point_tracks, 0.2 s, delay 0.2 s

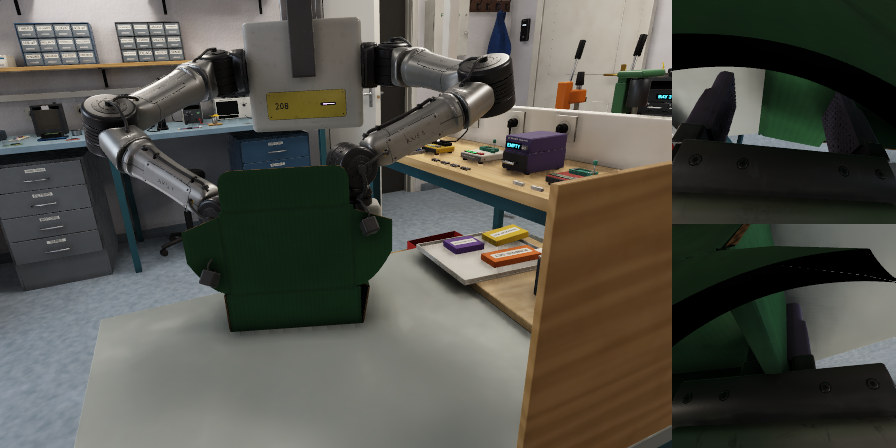R -189 144 814, 5 94 34, -100 6 -3, 9. L 35 59 793, 5 94 34, -100 6 -3, 80. Camera 429, -5 -94 -34
0: (229.0, 239.9, 0.773)
1: (244.8, 296.9, 0.814)
2: (229.8, 297.9, 0.813)
10: (351.4, 193.2, 0.752)
11: (327.1, 256.2, 0.792)
12: (380.2, 252.7, 0.795)

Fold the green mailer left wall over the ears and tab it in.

0: (230.2, 242.0, 0.776)
1: (243.8, 298.7, 0.818)
2: (233.5, 299.4, 0.817)
10: (364.1, 201.1, 0.759)
11: (336.9, 259.7, 0.796)
12: (373.5, 262.9, 0.802)
